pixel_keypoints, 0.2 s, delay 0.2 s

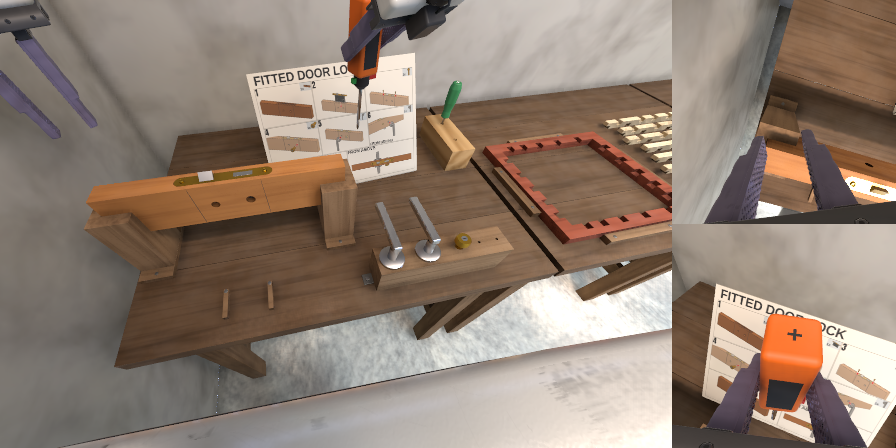R 43 -300 432, -40 -13 91, 85 -41 32, 42. L -416 -158 395, 0 60 80, 80 -48 36, 38. Base. Head -10 53. Camera 519, 0 -60 -80

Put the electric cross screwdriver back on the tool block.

R621171601559237590581230574 L151208498 B500500500
